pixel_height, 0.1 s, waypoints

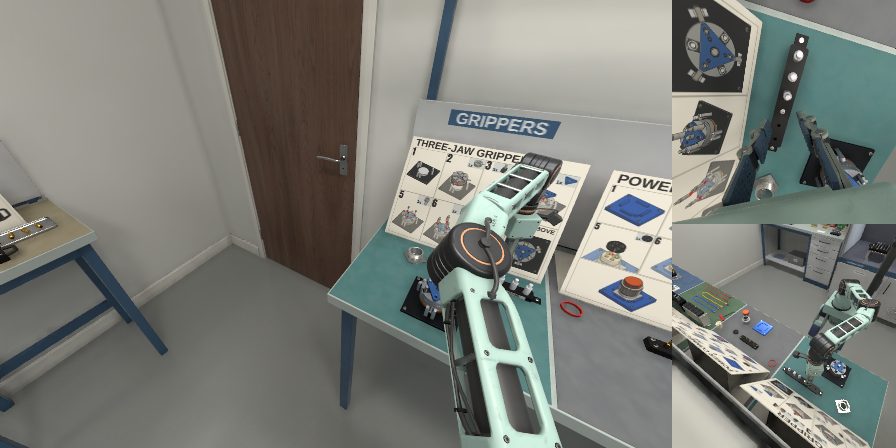R 449 521 531, 1 100 0, -3 0 -100, 46. Base. Camera 606, 0 59 81, 100 0 0

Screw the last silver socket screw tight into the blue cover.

R493262080501499500500 B500500500
